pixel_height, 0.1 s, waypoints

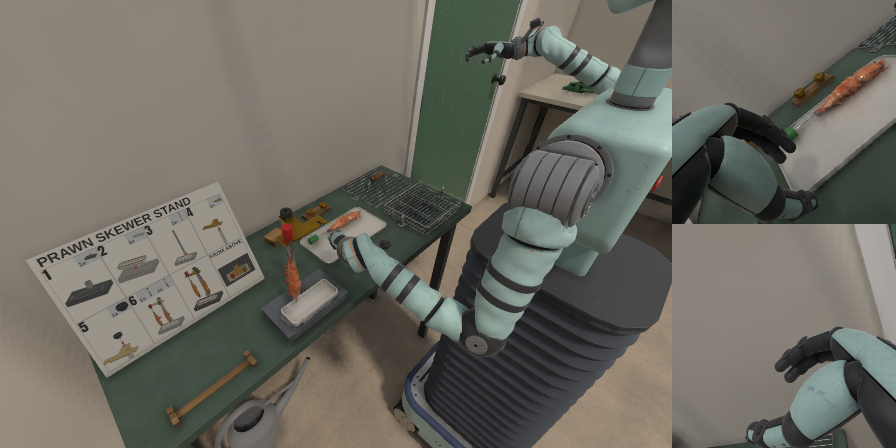R 435 257 1133, -81 31 -49, -52 0 85, 49, tips 13 8 105, 20 71 105, 5 70 105. L 6 656 687, 2 93 36, 59 28 -76, 37, tips 12 -14 105, 20 -64 106, 6 -64 105. Base. Camera 727, -1 63 78, 100 2 0

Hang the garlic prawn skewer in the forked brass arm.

R475058470500500500501t500500500i500500500m500500500 L336248064501500502501t500500500i500499500m500500500 B500499500
